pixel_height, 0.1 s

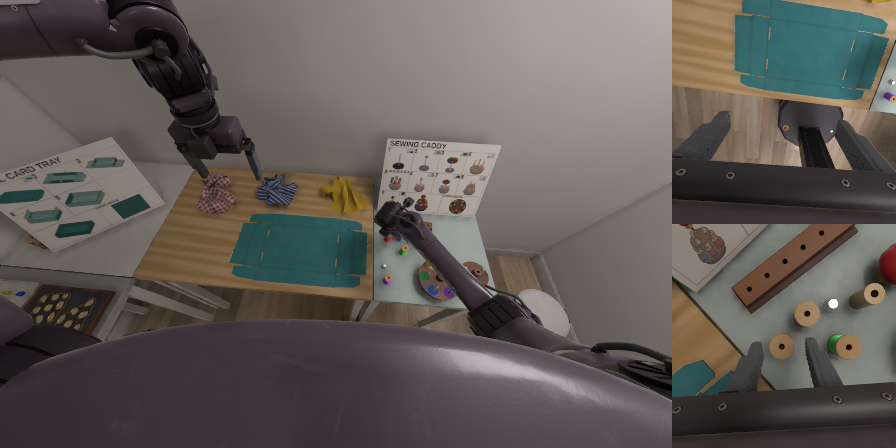R 212 744 421, 26 93 27, 73 -1 -68, 44. L -229 358 349, 0 100 0, 100 0 -5, 110. Base. Camera 821, 0 85 52, 100 0 0

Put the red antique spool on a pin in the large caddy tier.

R389231070500499501500 L230172463 B500500500
